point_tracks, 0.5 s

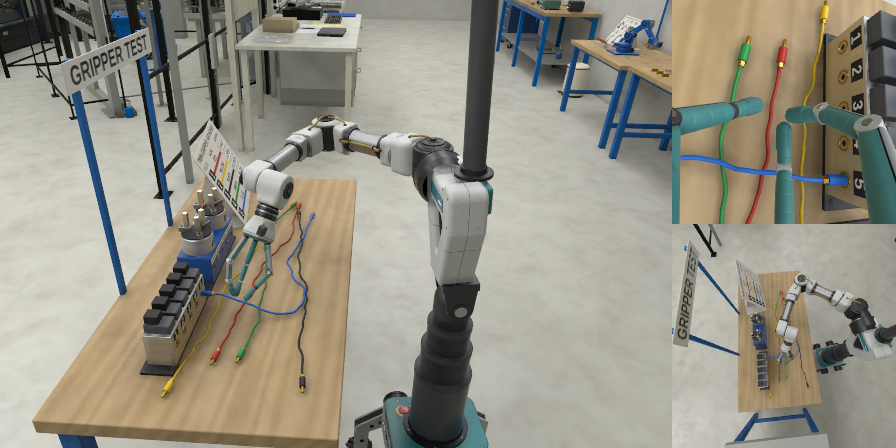R -254 175 1322, -34 94 -7, -89 -30 33, 18, tips 0 -29 199, 7 4 199, -8 4 199. Base. Camera 917, 1 -87 -49
0: (252.5, 247.3, 1.330)
1: (242.2, 293.9, 1.316)
2: (230.0, 288.8, 1.328)
3: (0.000, -0.029, 0.199)
4: (0.007, 0.004, 0.199)
5: (-0.008, 0.004, 0.199)
base: (0.000, 0.000, 0.000)

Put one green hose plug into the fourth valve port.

0: (255.7, 262.3, 1.320)
1: (252.5, 310.3, 1.306)
2: (238.4, 307.1, 1.312)
